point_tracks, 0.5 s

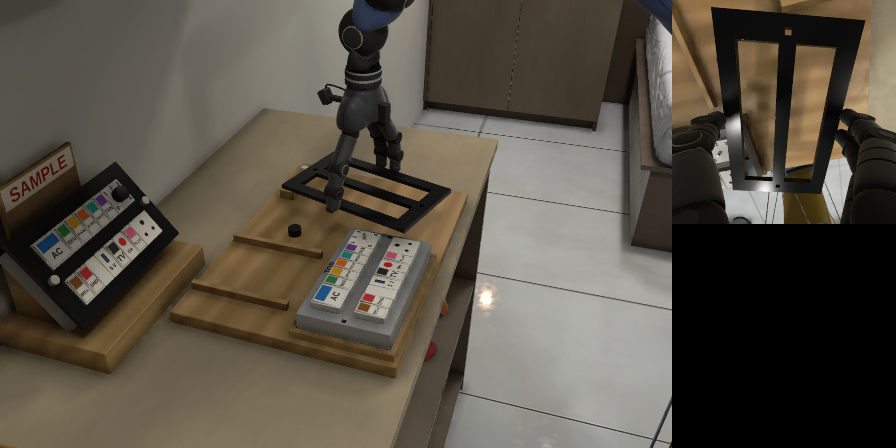R 47 -79 1214, 2 84 55, 59 -45 67, 150, tips 0 -89 176, 15 84 179, -15 83 178. Base. Camera 697, -1 -84 -54
0: (362.1, 115.3, 1.148)
1: (333.5, 198.9, 1.157)
2: (387.8, 159.2, 1.271)
3: (0.000, -0.089, 0.176)
4: (0.015, 0.084, 0.179)
5: (-0.015, 0.083, 0.178)
base: (0.000, 0.000, 0.000)

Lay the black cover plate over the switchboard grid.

0: (364.2, 139.5, 1.070)
1: (320.3, 215.6, 1.113)
2: (407.0, 195.5, 1.158)
3: (0.000, -0.071, 0.181)
4: (0.015, 0.071, 0.182)
5: (-0.015, 0.070, 0.181)
